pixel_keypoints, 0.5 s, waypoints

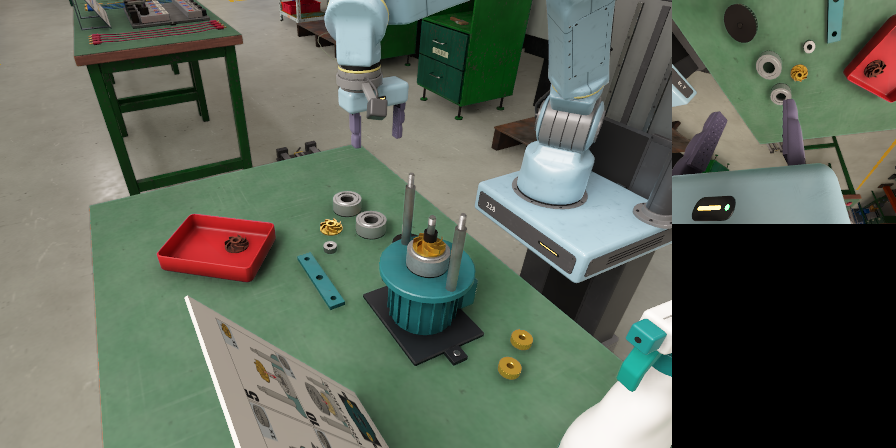R 38 -138 738, 3 81 58, -90 27 -33, 66. Camera 1364, -2 -81 -58

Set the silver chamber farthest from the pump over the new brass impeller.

R493354732515429709477445716
